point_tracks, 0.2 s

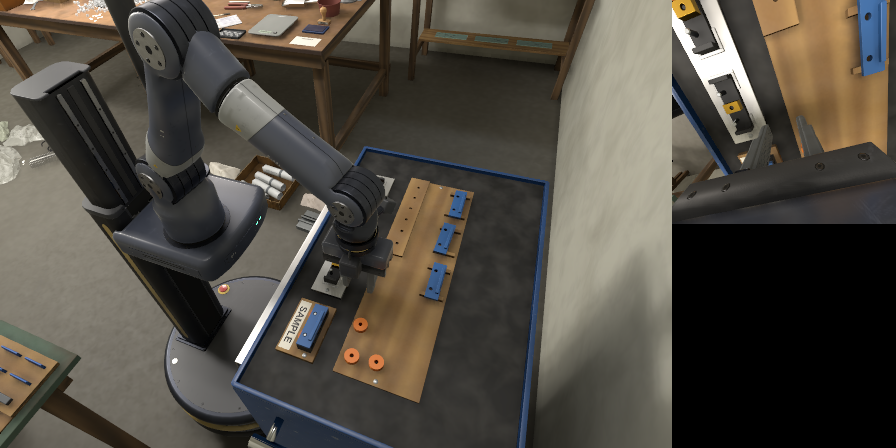R 43 108 755, 7 66 75, 92 24 -30, 36. Base. Camera 678, -7 -67 -74
0: (356.2, 240.6, 0.665)
1: (344.0, 276.8, 0.763)
2: (372.4, 285.4, 0.746)
base: (0.000, 0.000, 0.000)

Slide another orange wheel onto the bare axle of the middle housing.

0: (357.0, 269.2, 0.635)
1: (344.2, 303.6, 0.732)
2: (373.8, 313.0, 0.716)
